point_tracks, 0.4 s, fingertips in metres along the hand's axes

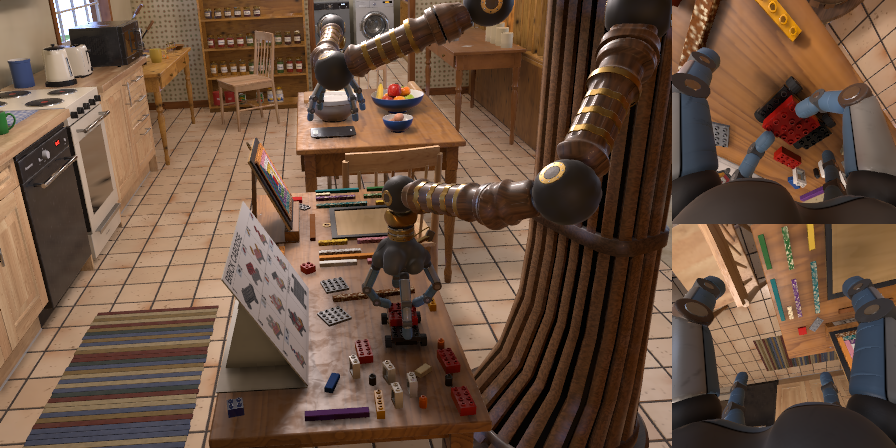R 4 -396 2262, 4 92 39, -83 25 -50, 195, tips 0 -110 179, 109 0 179, 0 109 179, -109 0 179. L 155 193 1520, 5 92 40, 100 -5 0, 48, tips 0 34 164, 115 0 177, 0 -34 163, -115 0 177. Base. Camera 1598, -4 -92 -39
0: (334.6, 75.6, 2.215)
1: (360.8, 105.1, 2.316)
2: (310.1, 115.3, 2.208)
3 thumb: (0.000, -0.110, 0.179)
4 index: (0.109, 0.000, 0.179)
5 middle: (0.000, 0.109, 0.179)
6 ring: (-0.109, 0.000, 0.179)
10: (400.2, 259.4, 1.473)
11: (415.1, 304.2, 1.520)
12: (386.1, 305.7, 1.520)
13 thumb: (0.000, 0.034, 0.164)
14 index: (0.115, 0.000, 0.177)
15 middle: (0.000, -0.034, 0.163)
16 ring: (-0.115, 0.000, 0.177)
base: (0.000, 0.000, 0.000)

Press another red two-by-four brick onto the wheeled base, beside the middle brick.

10: (400.0, 260.3, 1.473)
11: (411.7, 305.2, 1.520)
12: (389.0, 306.3, 1.520)
13 thumb: (0.000, 0.029, 0.161)
15 middle: (0.000, -0.025, 0.159)
